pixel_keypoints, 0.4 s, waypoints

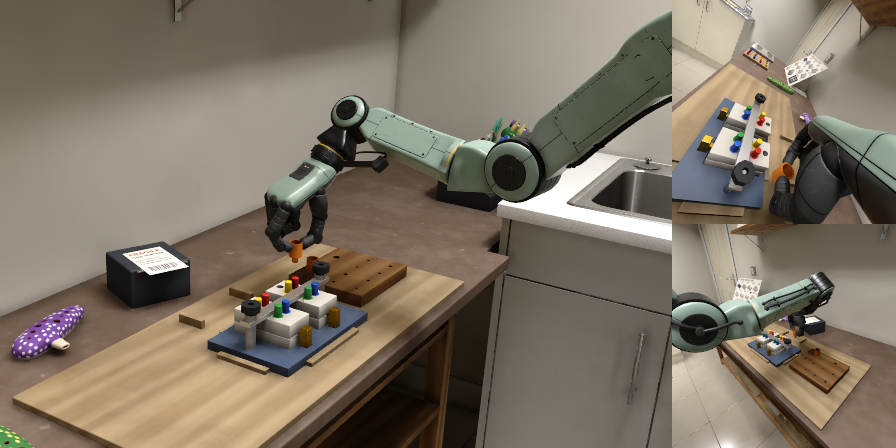R -76 48 1539, -11 95 30, -78 11 -61, 8, tips 22 36 129, 24 72 130, 8 54 76, -13 52 67. Base. Camera 1477, 5 -94 -33

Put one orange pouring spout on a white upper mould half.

R448467471446565469438568470t501507497i501493497m500500500r500500500 B500500499
